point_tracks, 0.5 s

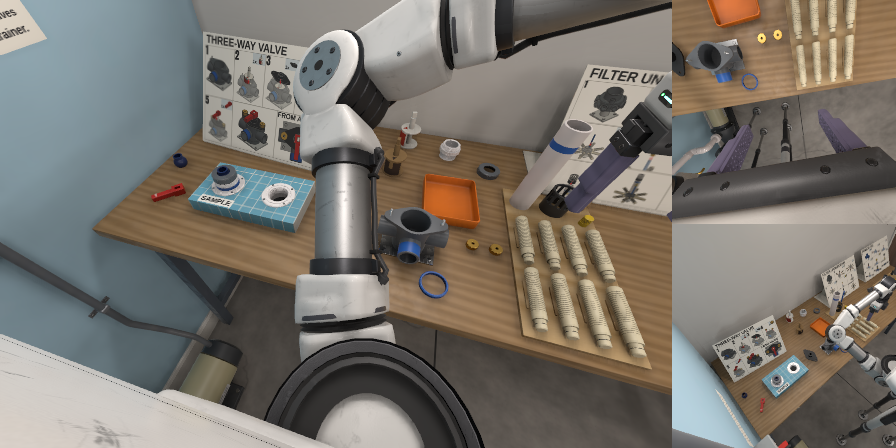R 306 -18 278, 0 63 78, 97 18 -14, 89. Base. Camera 1332, 0 -63 -78
0: (780.2, 87.2, 0.185)
1: (572.9, 197.1, 0.286)
2: (692.0, 214.7, 0.270)
base: (0.000, 0.000, 0.000)

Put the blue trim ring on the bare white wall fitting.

0: (572.5, 174.1, 0.294)
1: (482.7, 238.1, 0.388)
2: (547.7, 237.9, 0.388)
